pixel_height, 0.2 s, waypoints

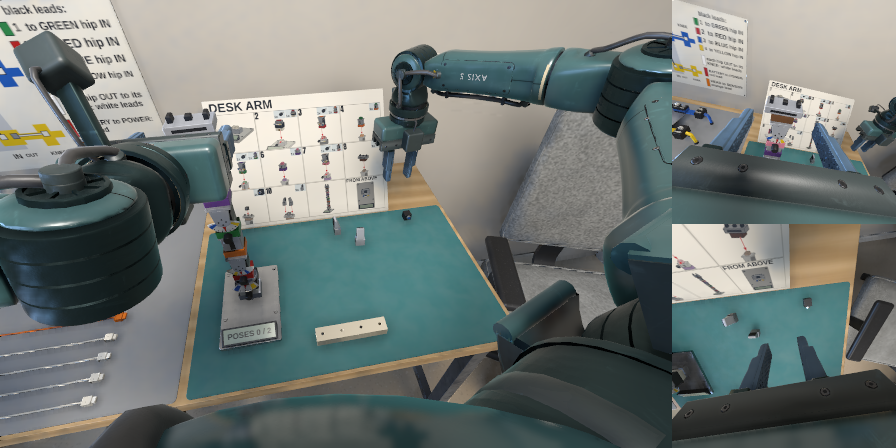R 130 389 543, 0 100 0, 96 0 29, 36. L -166 175 303, -18 25 95, 98 0 18, 80. Base. Head -30 45. Camera 561, 0 71 71, 100 0 0

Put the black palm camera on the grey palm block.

R406184122501499500500 L182139386 B500500500 E501500
